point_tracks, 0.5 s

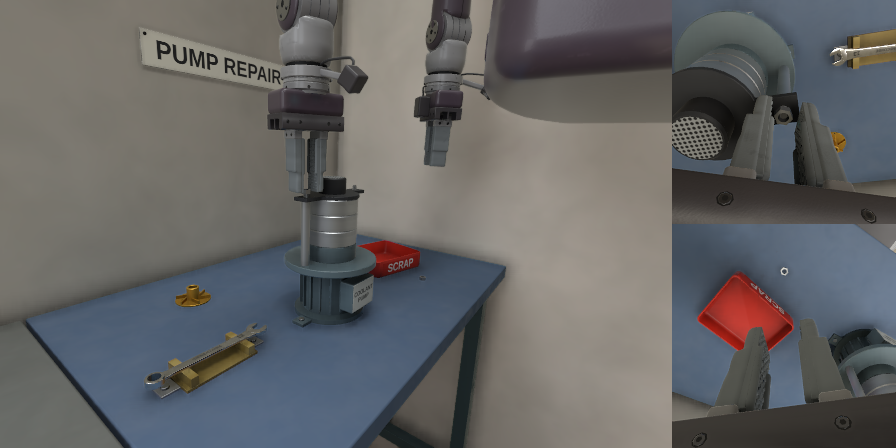R 193 -126 677, -4 97 23, 5 23 -97, 26. L -43 -58 496, -3 97 23, -83 10 -54, 21. Base. Camera 276, 3 -97 -23
0: (440.6, 93.9, 0.649)
1: (429.8, 158.1, 0.700)
2: (437.6, 159.3, 0.655)
10: (305.4, 93.9, 0.469)
11: (292.2, 182.9, 0.485)
12: (317.1, 181.8, 0.507)
base: (0.000, 0.000, 0.000)

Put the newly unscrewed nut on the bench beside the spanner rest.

0: (440.6, 93.8, 0.649)
1: (429.9, 158.0, 0.699)
2: (437.6, 159.3, 0.655)
10: (305.2, 93.9, 0.469)
11: (294.3, 181.2, 0.507)
12: (316.2, 183.5, 0.485)
